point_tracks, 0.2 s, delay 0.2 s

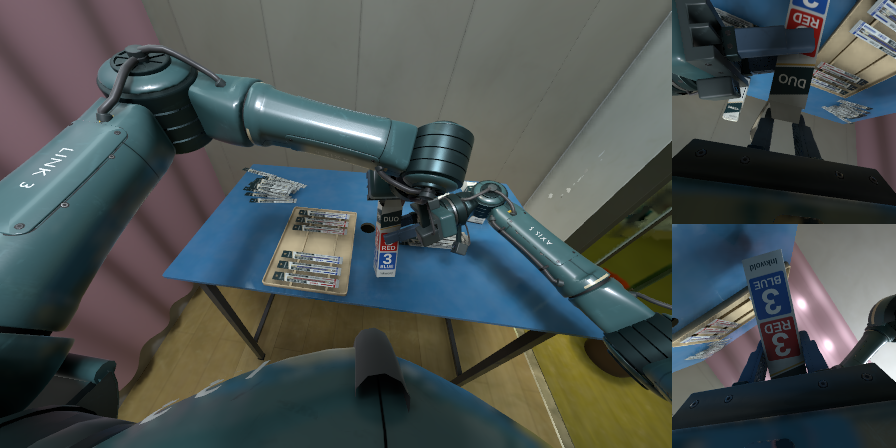R 110 19 481, -94 33 12, 2 38 -92, 42. L 106 -61 449, -1 4 100, -100 3 -1, 26. Base. Camera 472, 0 -72 -70
0: (441.7, 213.2, 0.467)
1: (383.2, 226.3, 0.510)
2: (389.8, 238.3, 0.453)
10: (407.8, 178.5, 0.329)
11: (376.5, 193.0, 0.449)
12: (399.3, 192.4, 0.449)
base: (0.000, 0.000, 0.000)

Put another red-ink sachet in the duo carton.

0: (441.8, 213.2, 0.467)
1: (383.3, 226.4, 0.509)
2: (389.9, 238.2, 0.453)
10: (383.4, 174.6, 0.300)
11: (356.7, 193.5, 0.420)
12: (380.5, 188.7, 0.421)
